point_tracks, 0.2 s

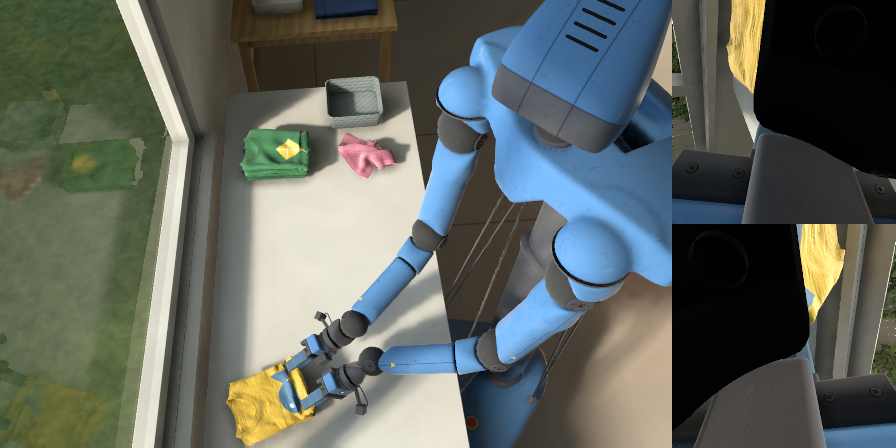R -121 398 1687, -77 58 28, -52 -31 -80, 8. L -75 486 1623, -77 58 28, 52 31 80, 8. Base. Camera 1676, -5 -56 -83
0: (324.4, 342.5, 1.654)
1: (294.6, 365.4, 1.698)
2: (288.9, 364.2, 1.676)
10: (341.3, 380.4, 1.590)
11: (309.9, 403.3, 1.634)
12: (304.2, 402.6, 1.612)
base: (0.000, 0.000, 0.000)

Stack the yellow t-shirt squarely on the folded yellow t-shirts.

0: (323.8, 342.2, 1.650)
1: (295.5, 365.5, 1.701)
2: (286.5, 363.5, 1.666)
10: (340.6, 380.5, 1.588)
11: (310.7, 403.7, 1.638)
12: (301.7, 402.5, 1.603)
